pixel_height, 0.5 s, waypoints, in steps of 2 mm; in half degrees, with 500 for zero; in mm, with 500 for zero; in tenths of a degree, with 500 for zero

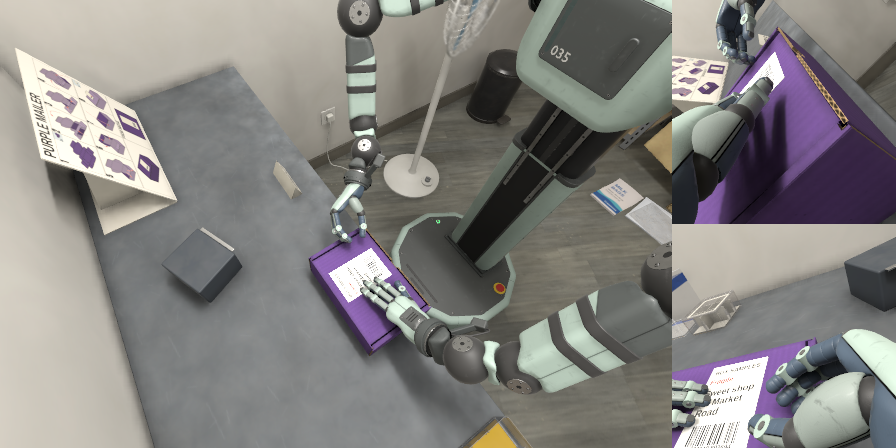R 44 627 337, 35 36 -86, -94 10 -34, 18, tips 13 24 104, 17 55 105, 4 54 105, -10 56 103. L 128 687 179, -14 98 15, 63 21 -75, 25, tips 47 -87 63, 23 -121 81, 1 -130 84, -15 -122 81. Base. Camera 1510, 0 86 50, 100 0 0

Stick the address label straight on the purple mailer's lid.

R354236438501500498499t500499500i500499500m500500500r498501500 L381322407497498495485t500500501i499501502m499521518r499505505 B500500500
